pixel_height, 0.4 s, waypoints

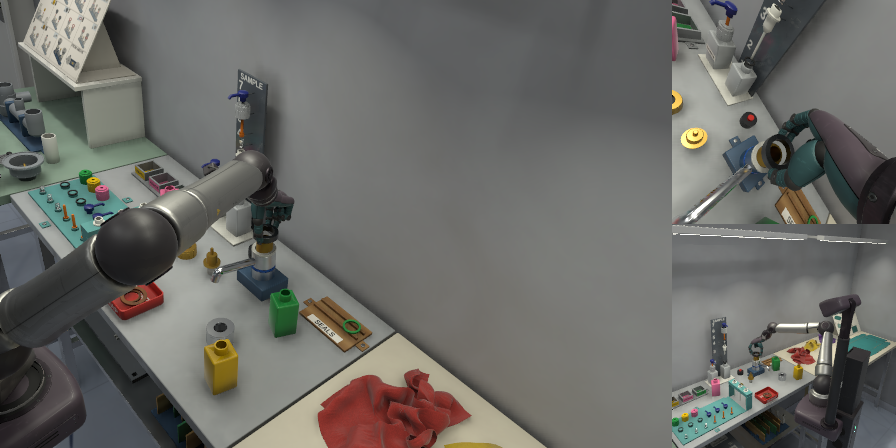R -67 697 990, 4 100 -2, 31 1 95, 51, tips 15 12 124, 24 79 125, 6 78 125, -10 43 56, -22 42 51. Base. Camera 857, 7 55 83, 99 -13 0

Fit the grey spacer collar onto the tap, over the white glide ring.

R265234148499500499485t501512499i499493499m500494499r500500500l500500500
